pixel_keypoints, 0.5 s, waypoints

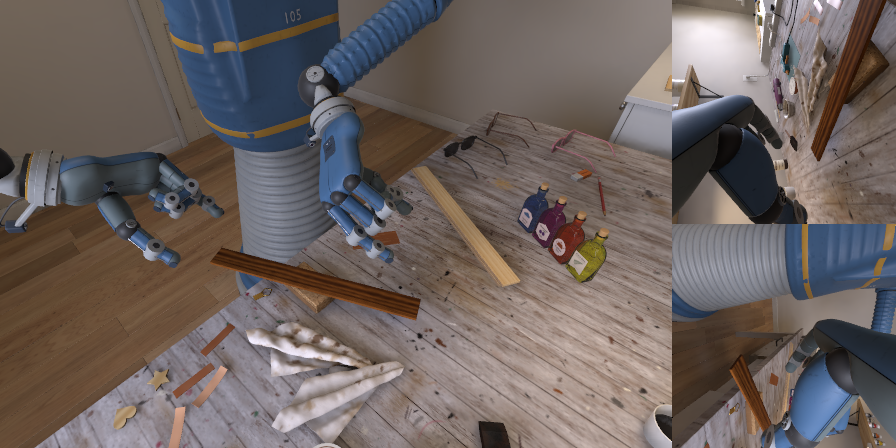R -278 12 696, 76 62 20, 35 -64 68, 74, tips 26 6 198, 27 143 199, 11 70 119, -18 64 106. L 107 6 682, 75 64 17, 37 -62 69, 74, tips 26 -7 198, 26 -143 200, 11 -70 120, -18 -65 106. Camera 623, -4 -74 -67

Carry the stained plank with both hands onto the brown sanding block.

R293448491329535486364484493t500500500i500500500m500500499r500500500 L513433504565473503554517511t500500500i500500500m500500500r500500500
